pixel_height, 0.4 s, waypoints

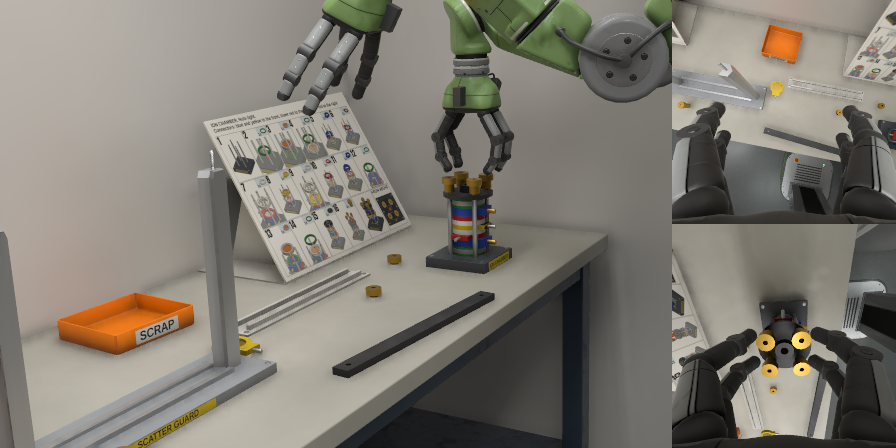R 216 310 1666, 0 100 0, 81 1 -58, 59, tips 18 -38 146, 18 38 147, -18 37 147, -18 -38 146. L -21 130 1253, -43 88 19, 40 0 91, 126, tips 18 74 147, 18 -74 147, -18 -74 147, -18 74 147. Base. Camera 478, -1 23 97, 100 5 0

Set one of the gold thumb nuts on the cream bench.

R466158187500528499464t500523495i500471493m500471493r500529493 L324089349500500500500t500500500r500500500 B500500500
